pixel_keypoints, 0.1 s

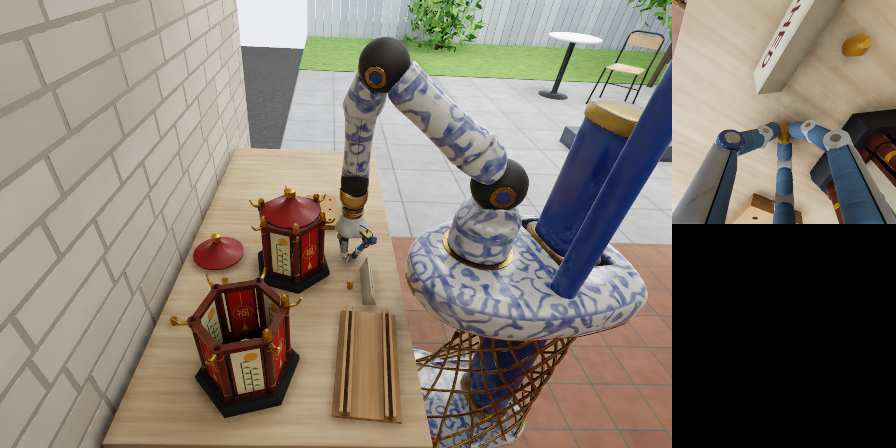R 39 90 1122, -3 80 61, -100 3 -9, 12, tips 0 -13 147, 13 7 146, -12 8 147. Base. Camera 765, 4 -80 -60

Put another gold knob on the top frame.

R515490492516539492509539493t500507497i493496497m509494495 B500500500
